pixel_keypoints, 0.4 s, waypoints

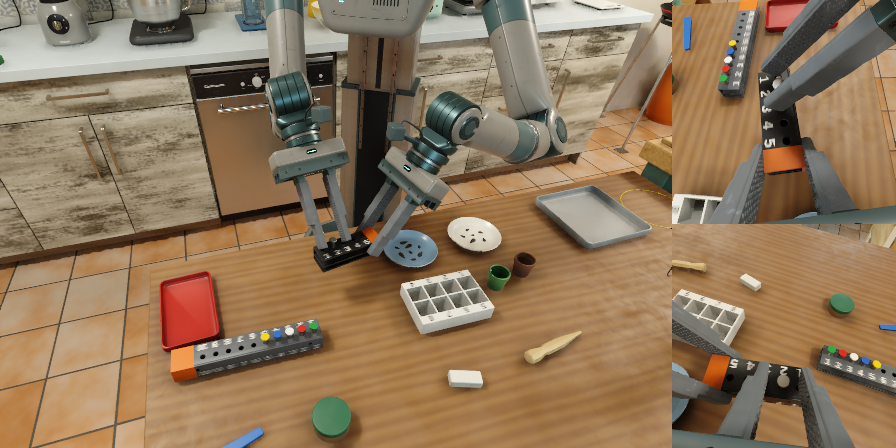R -5 25 717, 29 96 2, -89 28 -36, 34. L 60 31 760, -52 79 32, -45 -57 68, 40. Camera 608, 1 -77 -64

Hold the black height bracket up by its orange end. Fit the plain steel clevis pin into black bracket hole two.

R470388493507479495473493490 L558452531517522516533543529
